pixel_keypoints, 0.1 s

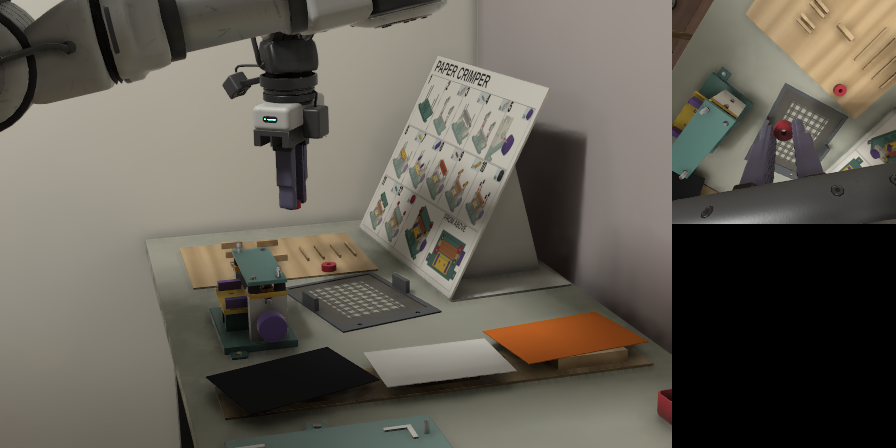R -53 -35 1389, 2 96 28, 38 -27 89, 19. Base. Camera 1191, -3 -96 -27

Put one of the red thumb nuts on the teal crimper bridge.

R450323473454474475453465471 B500500500
